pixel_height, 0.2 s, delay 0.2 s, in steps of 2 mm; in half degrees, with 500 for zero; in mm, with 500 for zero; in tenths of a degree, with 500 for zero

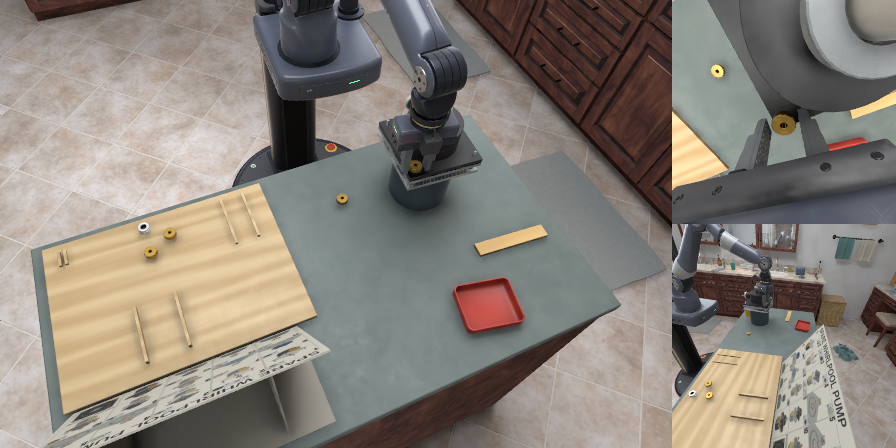R 182 743 635, 0 100 0, 98 0 21, 34. Base. Camera 1782, 3 83 55, 100 -3 0

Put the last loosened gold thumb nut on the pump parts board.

R415165517500587500500 B500500500
